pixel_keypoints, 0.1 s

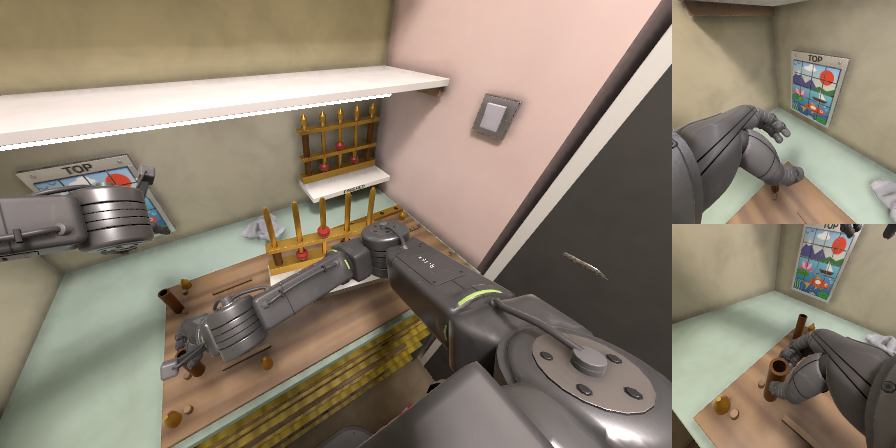R -282 254 429, -37 87 33, -67 -50 55, 18, tips 13 24 104, 20 56 105, 5 54 104, -8 34 51, -18 33 45. L -369 15 445, -2 18 98, 100 -2 2, 43, tips 13 -11 105, 20 -67 106, 5 -67 105, -8 -34 55, -18 -33 50. Base. Camera 591, 0 -74 -67

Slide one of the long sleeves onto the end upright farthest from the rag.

R397583520386662528381649509t501512496i499493498m500495498r500500498l500500499 L250492501332509501297510500t500501500i500500500r500500500l500500499 B500500500
